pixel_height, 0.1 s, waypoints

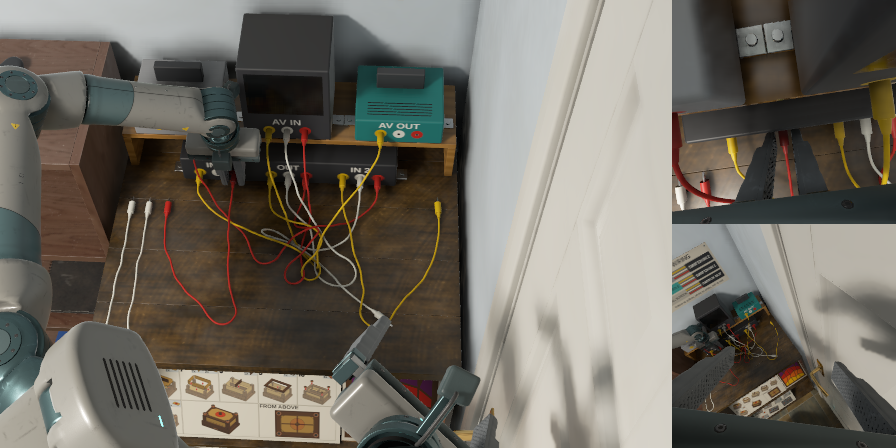R 81 850 390, 22 69 69, 73 36 -58, 128. L -218 1491 1112, 1 98 20, 100 0 -6, 20. Base. Camera 1527, -1 83 56, 100 1 0

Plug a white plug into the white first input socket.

R430378677499500500500 L226157119500500500500 B500500500
